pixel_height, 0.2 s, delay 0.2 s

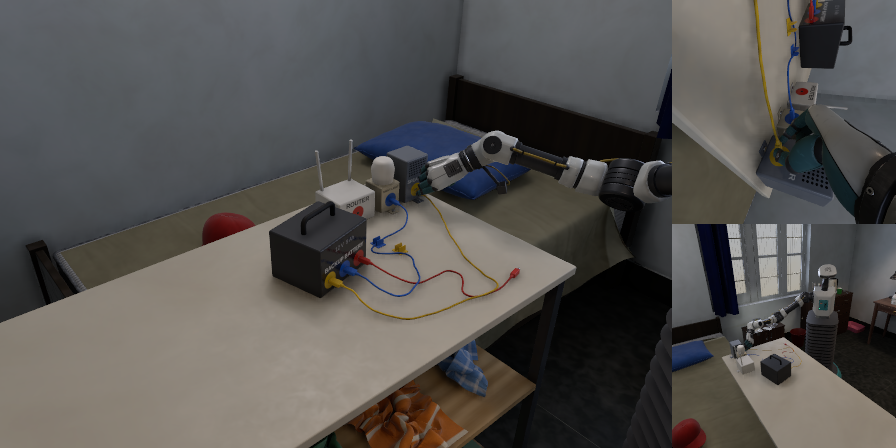R 227 728 1406, -48 67 57, -76 0 -65, 1, tips 16 36 123, 16 60 125, 6 45 63, -10 43 56, -21 41 51. Base. Camera 767, 0 51 86, 100 1 0

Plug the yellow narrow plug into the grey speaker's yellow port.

R422190038500500500499t500513496i502486495m500500499r500500500l500501499
